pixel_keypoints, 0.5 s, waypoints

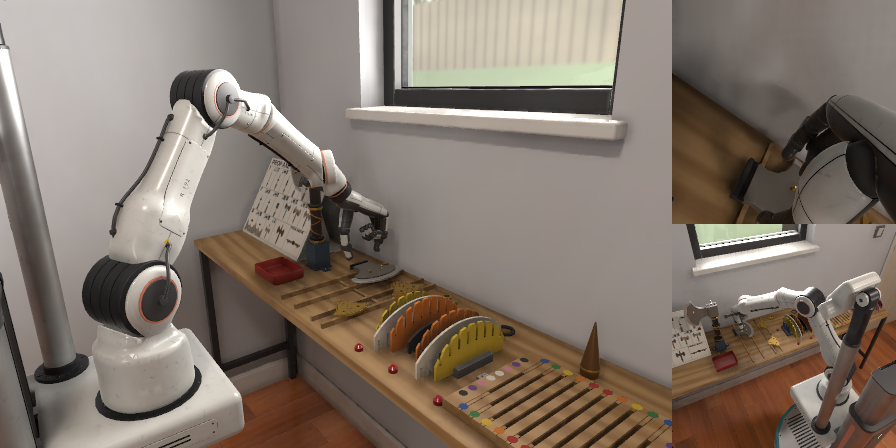R 78 72 1388, 7 95 30, 84 -22 51, 47, tips 21 19 176, 21 113 178, 9 62 106, -14 57 94, -30 55 85. Base. Camera 555, -4 -96 -29

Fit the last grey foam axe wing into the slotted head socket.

R528483505519548502540538506t500500500i500500500m500500500r500500500l501500500 B500500500
